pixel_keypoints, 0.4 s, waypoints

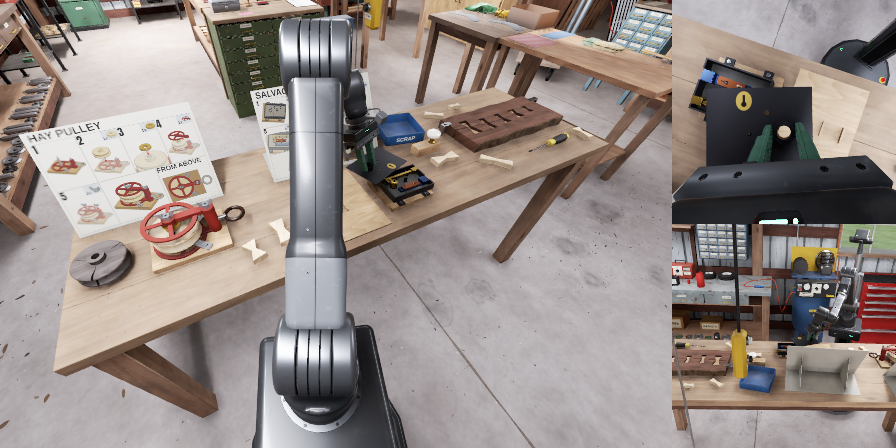R 98 -183 876, 27 79 55, -63 58 -52, 32. Base. Camera 663, 0 -67 -74

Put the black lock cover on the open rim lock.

R552356553558411531553415554
